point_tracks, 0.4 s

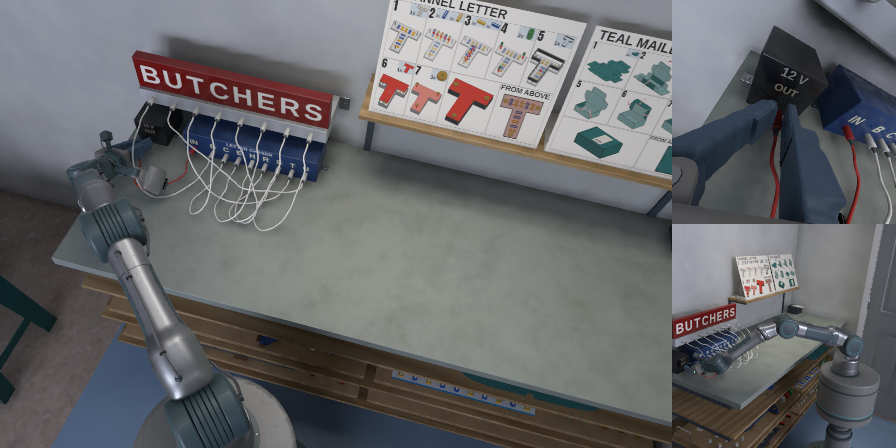R -550 -232 1592, 33 -47 82, 94 19 -27, 10. Base. Camera 1255, 7 -57 -82
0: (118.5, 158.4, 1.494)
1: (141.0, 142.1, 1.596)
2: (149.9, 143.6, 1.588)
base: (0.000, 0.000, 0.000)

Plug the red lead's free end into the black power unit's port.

0: (120.8, 155.0, 1.500)
1: (144.6, 138.8, 1.601)
2: (150.5, 139.9, 1.595)
